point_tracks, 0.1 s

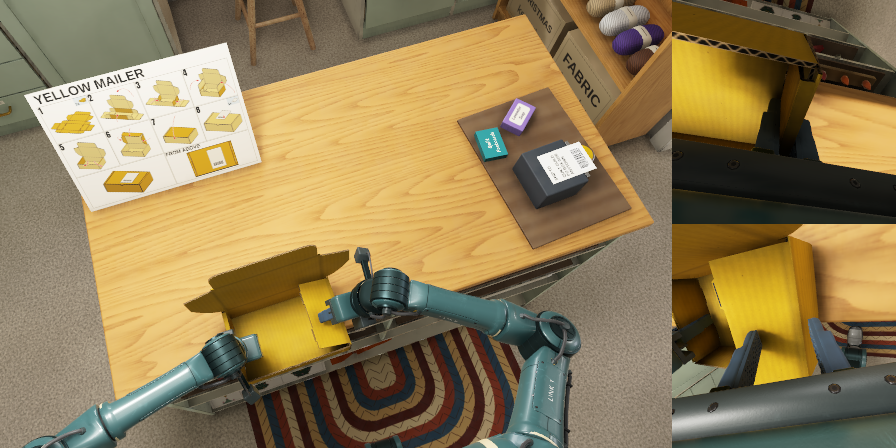R 1 180 1057, -43 33 84, 85 -17 50, 50. L -207 272 1095, -7 22 97, -95 28 -13, 9. Base. Camera 1139, 0 -38 -92
0: (363.7, 299.9, 0.956)
1: (320.3, 316.5, 1.039)
2: (349.7, 307.7, 1.075)
10: (229.2, 353.5, 0.979)
11: (229.6, 354.5, 1.093)
12: (243.2, 350.2, 1.097)
base: (0.000, 0.000, 0.000)

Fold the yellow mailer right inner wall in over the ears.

0: (357.3, 302.4, 0.959)
1: (318.6, 317.9, 1.049)
2: (349.1, 308.4, 1.079)
10: (230.2, 353.6, 0.979)
11: (232.2, 354.1, 1.095)
12: (241.6, 351.2, 1.097)
